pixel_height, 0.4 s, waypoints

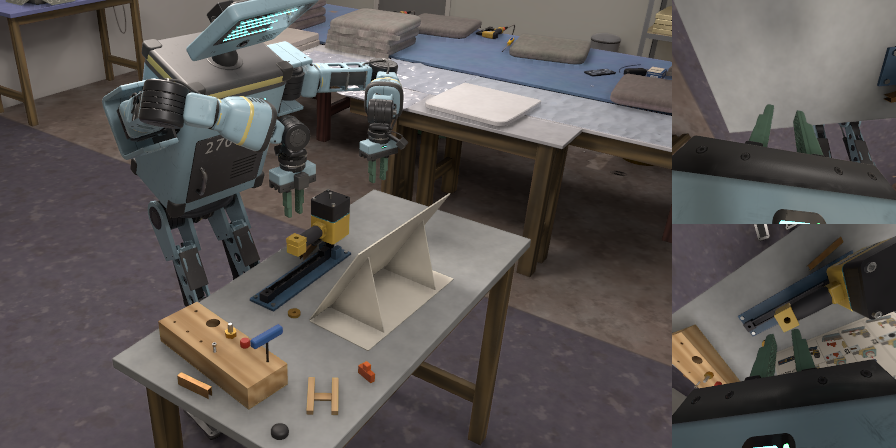R -92 827 1570, 1 100 0, 77 -1 64, 22. L 142 897 1927, 1 100 0, -82 0 -58, 29. Base. Camera 1042, 1 48 88, 100 -2 0

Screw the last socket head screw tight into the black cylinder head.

R270240190500449500500 L377176146 B500500500
